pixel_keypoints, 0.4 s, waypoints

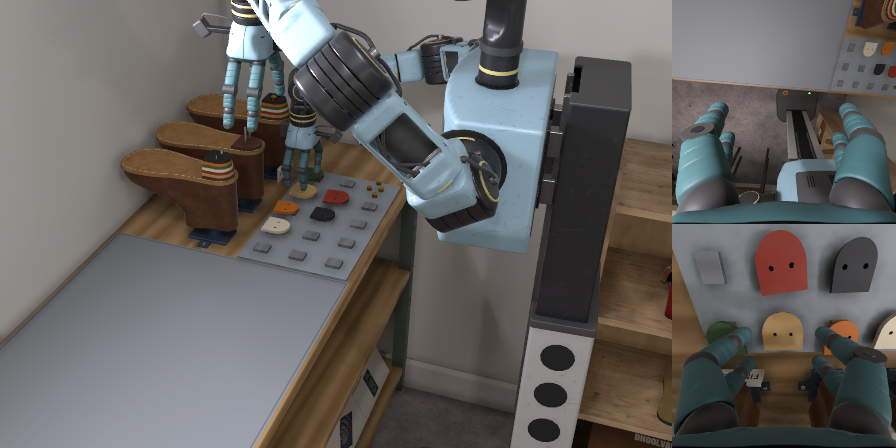R -76 -112 2104, -2 85 53, -34 50 -80, 65, tips 19 -41 131, 19 40 131, -19 41 131, -19 -41 131. L -124 -185 1414, -2 85 53, 26 -51 82, 112, tips 19 66 131, 19 -66 131, -19 -66 131, -19 66 131. Base. Camera 1088, 2 -84 -54

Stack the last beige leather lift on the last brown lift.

R466376510473432511458459508t500500500i500500500m500500500 L416207500 B500500500
